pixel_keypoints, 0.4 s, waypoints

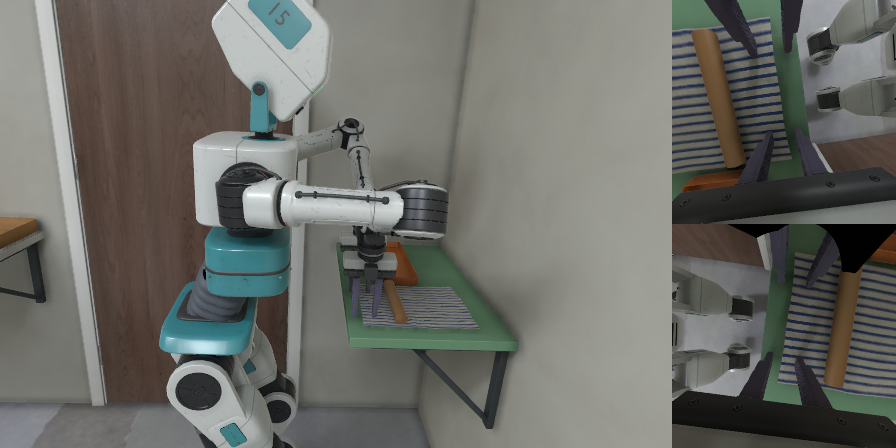R 74 227 1072, -6 91 42, 100 4 4, 40. L 70 188 1216, -6 95 29, -100 -4 -5, 38. Base. Camera 548, 6 -95 -29

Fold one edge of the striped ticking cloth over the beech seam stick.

R531571500 L525538501 B500500500
